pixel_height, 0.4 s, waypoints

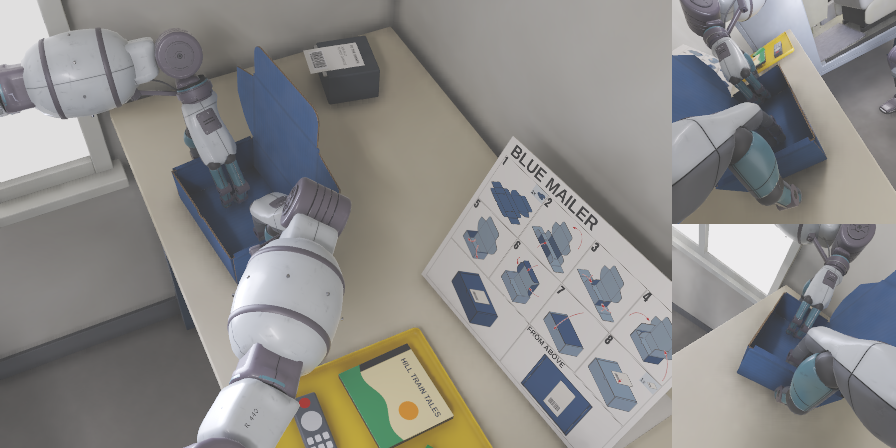R -106 1111 840, 0 100 0, -47 0 88, 4, tips 22 43 152, 30 66 154, 6 69 153. L -231 1114 1017, -4 100 7, -61 -8 79, 85, tips 21 -6 153, 29 -110 155, 6 -112 155. Base. Camera 1141, 0 77 63, 100 0 0

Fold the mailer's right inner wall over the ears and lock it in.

R276252028494499501496t502524491i499484493m500493497 L212168056503500503499t500499500i501500500m500501500 B500500500
